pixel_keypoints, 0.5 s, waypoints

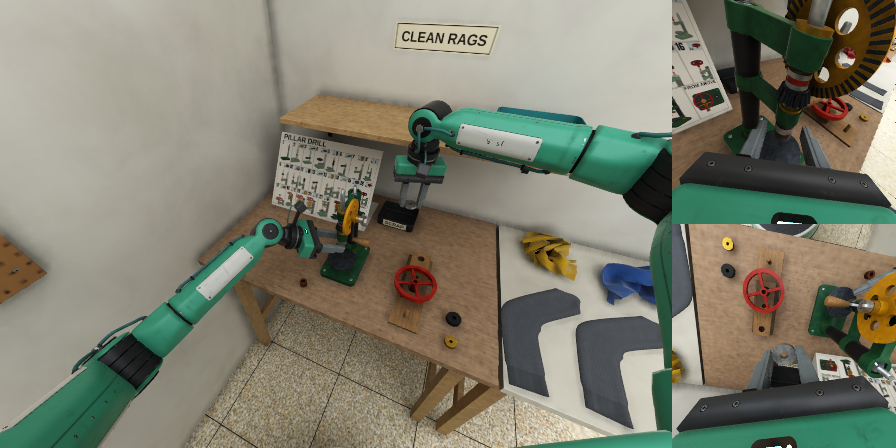R 196 -58 679, 0 74 67, -100 -5 5, 33. L 3 52 761, 87 13 47, 29 64 -71, 49. Head -5 42. Camera 692, 0 -74 -67

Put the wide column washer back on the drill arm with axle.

R538362525536426528530428516 L468519512507531531504521493
